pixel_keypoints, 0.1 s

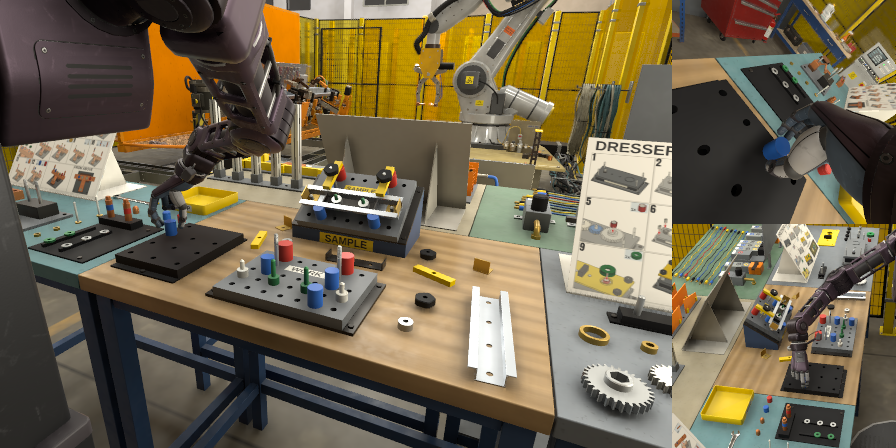R -369 -2 906, -3 94 34, -99 -7 13, 37, tips 13 15 105, 20 64 105, 6 64 106, -8 34 55, -18 33 50. Base. Camera 366, 2 -94 -34

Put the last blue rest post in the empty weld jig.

R328418500344498501325496499t500505500i500496500m500494500l500500500 B500500500
